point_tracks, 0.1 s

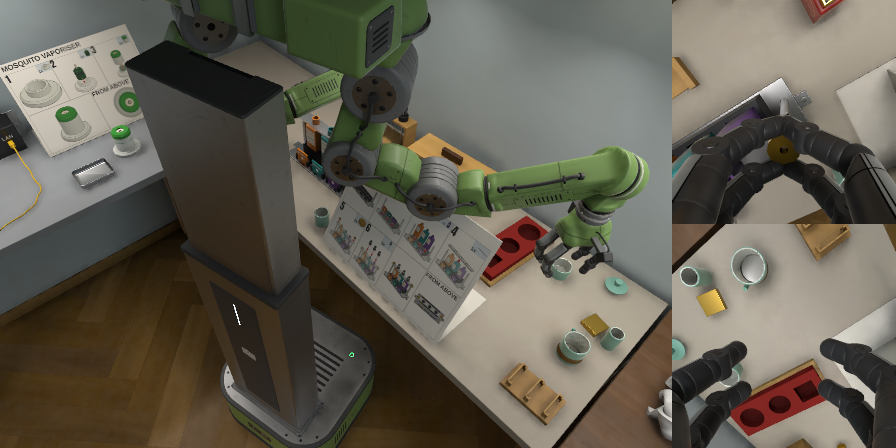R 470 81 995, 1 66 75, -99 8 -6, 56, tips 18 -36 146, 18 36 147, -18 36 147, -18 -36 146. L 76 -207 1365, 1 66 75, 14 74 -65, 0, tips 19 2 146, 18 -5 146, -18 -6 145, -18 5 145. Base. Camera 1039, -1 -66 -75
0: (584.6, 224.1, 0.905)
1: (580.0, 260.7, 0.998)
2: (544.5, 264.0, 0.993)
3: (0.018, -0.036, 0.146)
4: (0.018, 0.036, 0.147)
5: (-0.018, 0.036, 0.147)
6: (-0.018, -0.036, 0.146)
10: (363.3, 115.0, 1.275)
11: (362.3, 152.3, 1.359)
12: (361.1, 147.8, 1.372)
13: (0.019, 0.002, 0.146)
14: (0.018, -0.005, 0.146)
15: (-0.018, -0.006, 0.145)
16: (-0.018, 0.005, 0.145)
base: (0.000, 0.000, 0.000)

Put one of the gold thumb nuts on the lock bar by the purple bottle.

0: (584.5, 224.1, 0.905)
1: (580.1, 260.7, 0.998)
2: (544.2, 264.0, 0.993)
6: (-0.018, -0.037, 0.146)
10: (363.2, 115.2, 1.275)
11: (362.0, 152.5, 1.359)
12: (361.0, 148.0, 1.372)
13: (0.019, 0.003, 0.143)
14: (0.018, 0.000, 0.142)
15: (-0.018, -0.002, 0.142)
16: (-0.018, 0.002, 0.142)
